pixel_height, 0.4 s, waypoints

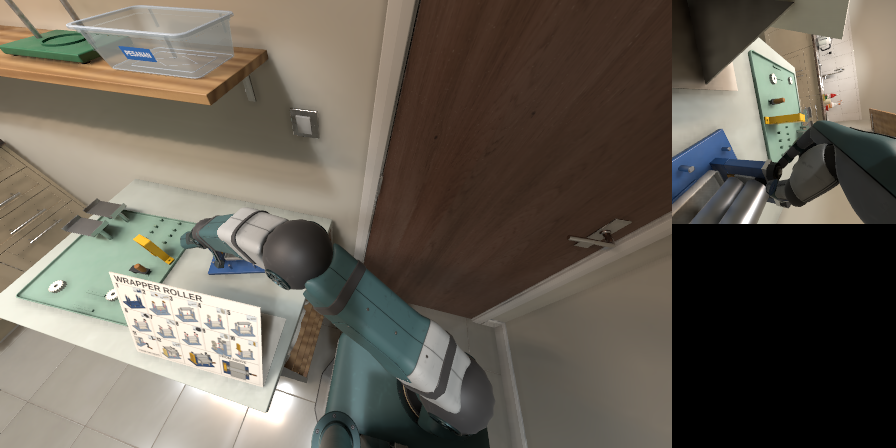R -436 645 410, -4 84 54, -100 0 -7, 10, tips 15 30 125, 15 67 126, 6 44 74. Base. Camera 803, 0 80 60, 100 0 0

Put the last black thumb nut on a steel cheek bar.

R207240158500500500490t502522492i504476491m500500496
